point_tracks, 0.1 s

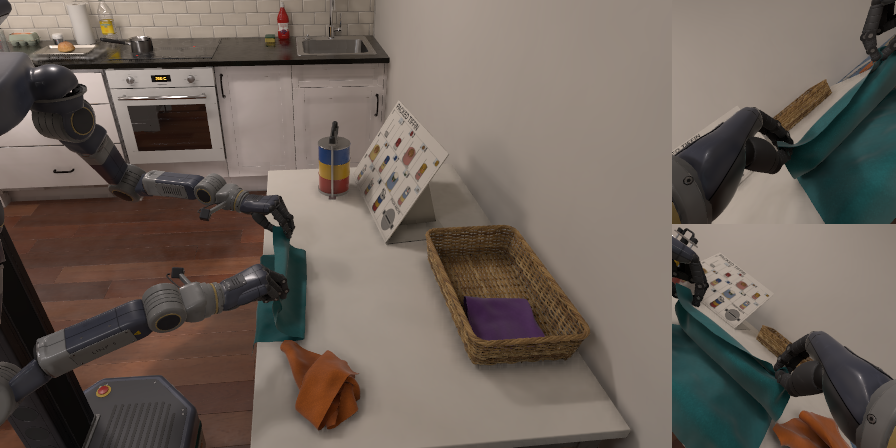R -123 149 975, 57 44 69, 65 -76 -6, 0, tips 17 45 122, 24 54 124, 5 52 124, -11 43 56, -22 42 51. L -130 26 1196, 62 75 23, -71 40 58, 0, tips 16 -44 122, 23 -56 125, 6 -53 124, -10 -43 56, -22 -42 51. Base. Camera 1604, 0 -83 -55
0: (235.8, 272.5, 0.892)
1: (273.8, 297.0, 0.976)
2: (279.9, 289.9, 0.975)
3: (0.017, 0.045, 0.122)
4: (0.024, 0.054, 0.124)
5: (0.005, 0.052, 0.124)
6: (-0.011, 0.043, 0.056)
7: (-0.022, 0.042, 0.051)
10: (254.5, 197.4, 1.168)
11: (282.5, 234.4, 1.202)
12: (287.5, 231.3, 1.190)
13: (0.016, -0.044, 0.122)
14: (0.023, -0.056, 0.125)
15: (0.006, -0.053, 0.124)
16: (-0.010, -0.043, 0.056)
17: (-0.022, -0.042, 0.051)
base: (0.000, 0.000, 0.000)

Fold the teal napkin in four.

0: (233.3, 273.3, 0.893)
1: (271.4, 297.7, 0.977)
2: (277.5, 290.6, 0.976)
3: (0.017, 0.058, 0.117)
4: (0.022, 0.047, 0.122)
5: (0.005, 0.047, 0.121)
7: (-0.021, 0.041, 0.051)
10: (252.8, 198.1, 1.169)
11: (280.7, 235.1, 1.203)
12: (285.6, 232.1, 1.191)
13: (0.017, -0.057, 0.116)
14: (0.022, -0.047, 0.121)
15: (0.006, -0.048, 0.121)
16: (-0.011, -0.042, 0.056)
17: (-0.021, -0.042, 0.051)
